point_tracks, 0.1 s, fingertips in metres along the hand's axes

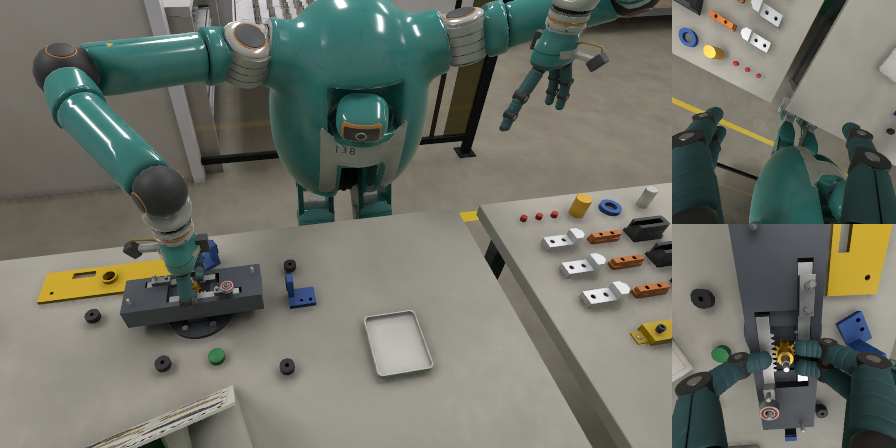R -256 116 765, -5 69 72, -19 -72 67, 21, tips 0 -21 129, 12 18 131, -12 18 130. L 362 -208 782, -2 72 70, -81 40 -43, 126, tips 0 75 145, 12 -74 147, -12 -74 147. Base. Camera 1548, 2 -71 -70
0: (177.9, 243.6, 0.678)
1: (192.3, 296.7, 0.751)
2: (193.1, 277.9, 0.779)
3 thumb: (0.000, -0.021, 0.129)
4 index: (0.012, 0.018, 0.131)
5 middle: (-0.012, 0.018, 0.130)
10: (556.3, 44.1, 0.699)
11: (506.3, 121.6, 0.751)
12: (554.7, 99.2, 0.814)
13 thumb: (0.000, 0.075, 0.145)
14 index: (0.012, -0.074, 0.147)
15 middle: (-0.012, -0.074, 0.147)
base: (0.000, 0.000, 0.000)

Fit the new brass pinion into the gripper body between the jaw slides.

0: (177.9, 244.0, 0.678)
1: (192.2, 298.1, 0.750)
2: (193.2, 277.2, 0.780)
3 thumb: (0.000, -0.024, 0.130)
4 index: (0.012, 0.019, 0.131)
5 middle: (-0.012, 0.019, 0.130)
10: (556.3, 44.2, 0.699)
11: (506.3, 121.7, 0.751)
12: (554.7, 99.2, 0.814)
